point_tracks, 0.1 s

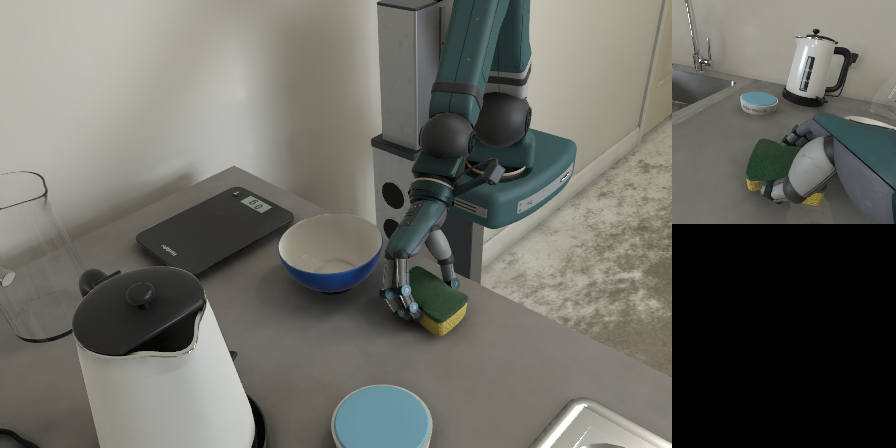R 126 107 852, 28 96 4, -85 27 -45, 46, tips 16 14 124, 21 74 125, 4 76 125. Camera 581, -8 -83 -55
0: (404.8, 216.7, 0.847)
1: (448.6, 295.2, 0.867)
2: (409.6, 311.2, 0.837)
3: (0.016, 0.014, 0.124)
4: (0.021, 0.074, 0.125)
5: (0.004, 0.076, 0.125)

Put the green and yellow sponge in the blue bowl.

0: (402.8, 222.0, 0.839)
1: (442.9, 302.9, 0.855)
2: (412.2, 315.7, 0.832)
3: (0.016, 0.020, 0.124)
4: (0.021, 0.072, 0.125)
5: (0.004, 0.075, 0.125)
